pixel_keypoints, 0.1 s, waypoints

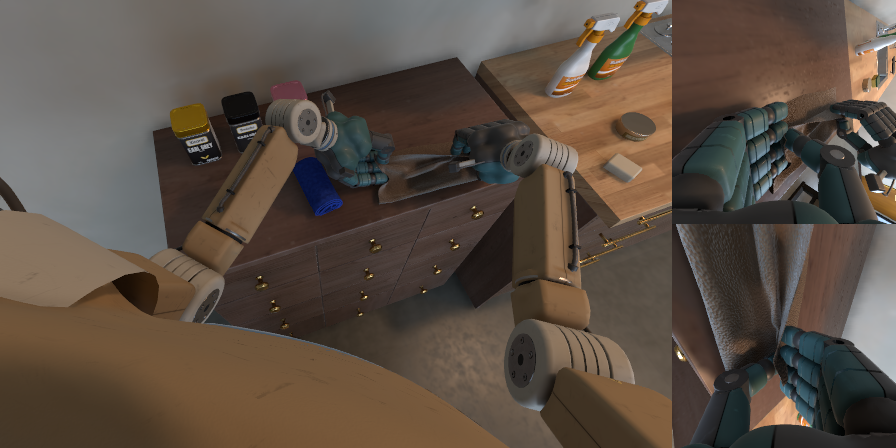R 332 -177 817, -2 -28 96, -22 -94 -28, 0, tips 0 -12 180, 43 5 183, 14 5 183, -14 5 183, -43 5 183. L 95 -148 791, 63 10 77, 75 -33 -57, 0, tips 0 11 179, 43 -5 183, 14 -5 183, -14 -5 183, -43 -5 183. Camera 1613, 0 -49 -87

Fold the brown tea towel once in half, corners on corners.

R662394500t500531482i500487494m500487494r500487494l500487494 L508381498t500473484i500513494m500513494r500513494l500513494
